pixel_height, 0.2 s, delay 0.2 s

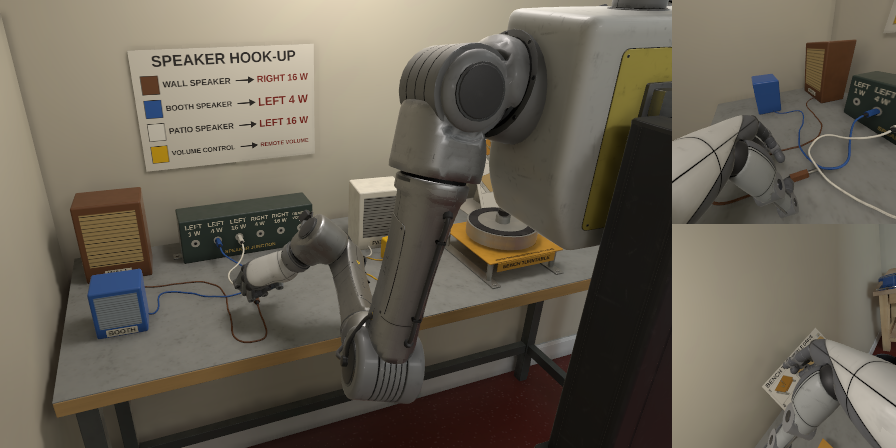R 509 215 1266, -73 50 47, 60 12 79, 104, tips 9 -10 133, 25 112 135, 7 113 135, -11 113 131. L -164 631 970, -16 87 47, 95 0 31, 13, tips 16 -30 123, 18 -72 124, 6 -47 80, -11 -43 71. Base. Camera 675, 0 43 90, 100 -1 0

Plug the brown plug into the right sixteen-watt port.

R547075460 L255292024479501493501t500499500i500500500m500500500r500500500 B500500500
